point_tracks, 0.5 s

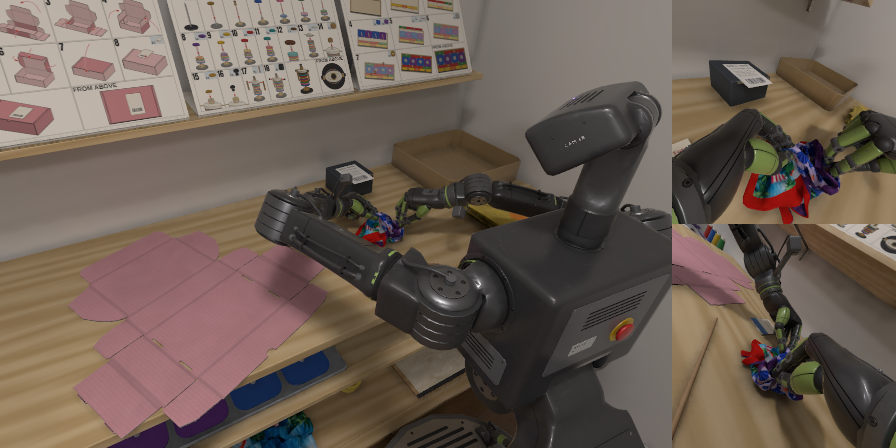R 186 -5 1169, -38 67 64, -84 -54 6, 0, tips 14 44 124, 24 47 125, 6 52 126, -10 42 56, -22 42 51. L 109 -22 1203, 81 47 36, 3 57 -82, 0, tips 16 -42 123, 24 -52 126, 6 -49 123, -9 -37 59, -21 -38 54. Base. Camera 1466, 2 -82 -57
0: (424.4, 190.4, 1.092)
1: (405.1, 223.3, 1.169)
2: (399.0, 219.4, 1.170)
3: (0.014, 0.044, 0.124)
4: (0.024, 0.047, 0.125)
5: (0.006, 0.052, 0.126)
6: (-0.010, 0.042, 0.056)
7: (-0.022, 0.042, 0.051)
10: (339.3, 194.3, 1.160)
11: (373.4, 217.1, 1.194)
12: (372.7, 213.2, 1.211)
13: (0.016, -0.042, 0.123)
14: (0.024, -0.052, 0.126)
15: (0.006, -0.049, 0.123)
16: (-0.009, -0.037, 0.059)
17: (-0.021, -0.038, 0.054)
base: (0.000, 0.000, 0.000)

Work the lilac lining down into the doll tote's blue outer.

0: (414.3, 188.9, 1.101)
1: (395.0, 221.2, 1.178)
2: (389.0, 217.3, 1.179)
3: (0.022, 0.086, 0.098)
4: (0.016, 0.027, 0.114)
5: (0.004, 0.030, 0.112)
7: (-0.021, 0.041, 0.051)
10: (339.4, 194.3, 1.160)
11: (373.5, 217.1, 1.194)
12: (372.8, 213.2, 1.211)
13: (0.021, -0.081, 0.099)
14: (0.017, -0.029, 0.114)
15: (0.004, -0.032, 0.113)
16: (-0.010, -0.038, 0.058)
17: (-0.020, -0.038, 0.054)
